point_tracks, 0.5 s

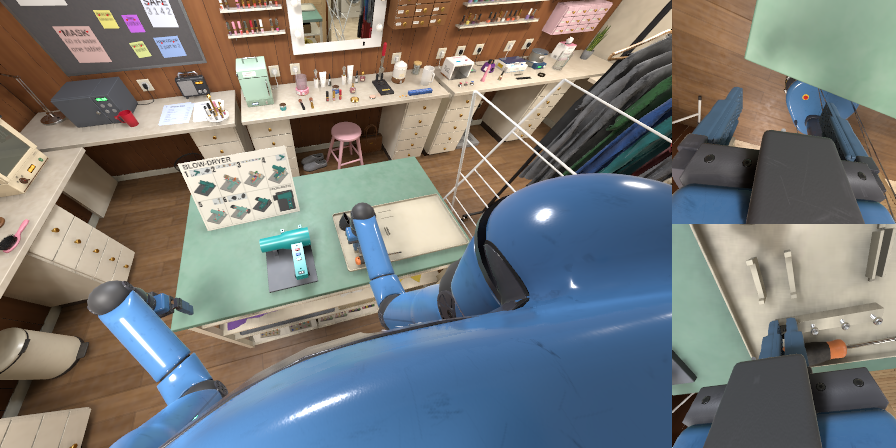R 88 90 925, 0 56 83, 97 -20 13, 8. L -509 290 696, 0 55 83, 90 -36 24, 94. Base. Camera 860, 0 -56 -83
0: (358.7, 229.4, 0.825)
1: (353.0, 245.5, 0.923)
2: (359.5, 244.1, 0.927)
10: (143.4, 307.3, 0.595)
11: (190.3, 308.3, 0.709)
12: (150.8, 325.0, 0.682)
base: (0.000, 0.000, 0.000)

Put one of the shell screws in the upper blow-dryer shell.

0: (343.6, 216.0, 0.787)
1: (340.1, 234.1, 0.886)
2: (345.1, 233.1, 0.889)
10: (143.4, 307.3, 0.596)
11: (190.3, 308.3, 0.709)
12: (150.8, 324.9, 0.682)
